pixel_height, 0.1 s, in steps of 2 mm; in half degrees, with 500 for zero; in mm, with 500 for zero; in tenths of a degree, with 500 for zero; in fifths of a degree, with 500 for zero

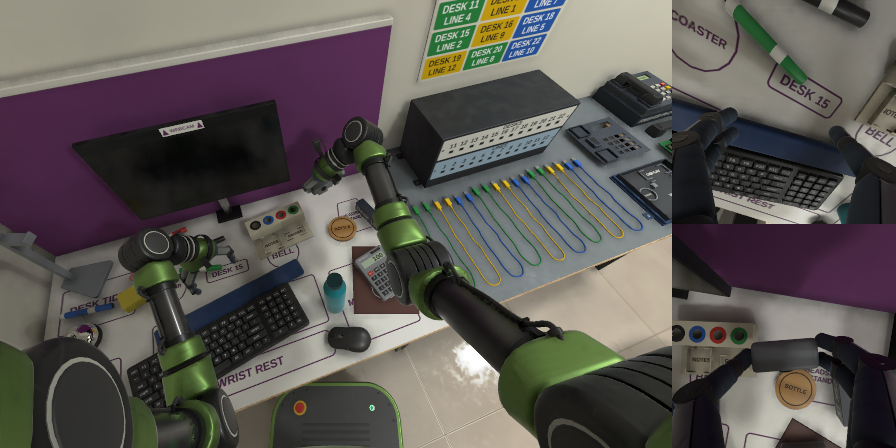R -45 702 594, -22 92 33, 82 -1 57, 64, tips 0 -40 145, 12 41 147, -12 41 147. L -325 768 337, 0 100 0, 72 0 70, 100, tips 0 60 146, 12 -58 146, -12 -58 146. Base. Head 0 57. Camera 1597, 0 84 54, 100 0 0

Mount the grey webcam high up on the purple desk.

R307168486500500500485t500517497i500485498m500485498 L213272414t500500500i500500500m500500500 B500500500 E500500
